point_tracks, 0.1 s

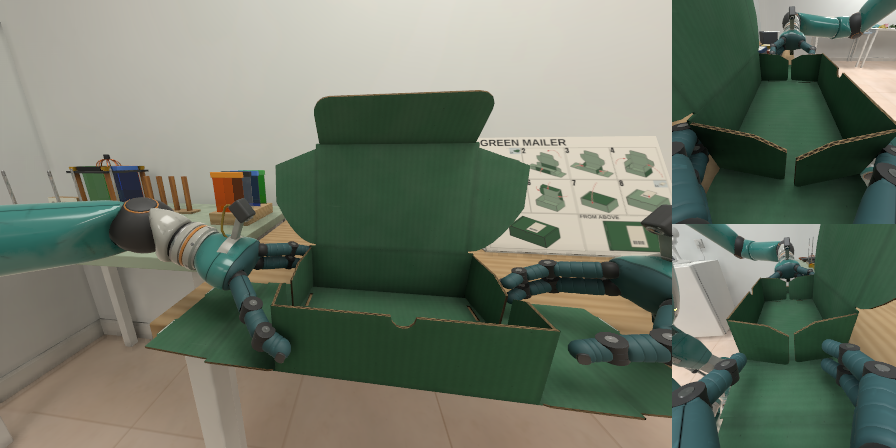R 229 97 245, -93 31 19, 11 -26 96, 83, tips 0 -50 146, 12 49 147, -12 49 147. L -33 89 296, 93 37 1, -12 31 -94, 126, tips 0 95 132, 12 -85 139, -12 -82 142. Base. Head 7 16. Camera 986, 0 -96 -27
0: (679.6, 284.2, 0.222)
1: (591.0, 349.7, 0.195)
2: (514.0, 287.2, 0.294)
3: (0.000, -0.050, 0.146)
4: (0.012, 0.049, 0.147)
5: (-0.012, 0.049, 0.147)
10: (225.6, 256.7, 0.296)
11: (294.2, 333.0, 0.228)
12: (320.1, 263.6, 0.365)
13: (0.000, 0.095, 0.132)
14: (0.012, -0.085, 0.139)
15: (-0.012, -0.082, 0.142)
base: (0.000, 0.000, 0.000)
head: (0.120, 0.275)

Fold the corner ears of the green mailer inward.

0: (672.8, 283.5, 0.224)
1: (584.0, 348.2, 0.197)
2: (509.7, 286.3, 0.297)
3: (0.000, -0.051, 0.146)
4: (0.012, 0.050, 0.147)
5: (-0.012, 0.050, 0.147)
10: (225.7, 257.3, 0.296)
11: (293.8, 333.9, 0.228)
12: (320.1, 264.3, 0.365)
13: (0.000, 0.088, 0.136)
14: (0.012, -0.081, 0.141)
15: (-0.012, -0.073, 0.146)
head: (0.117, 0.273)
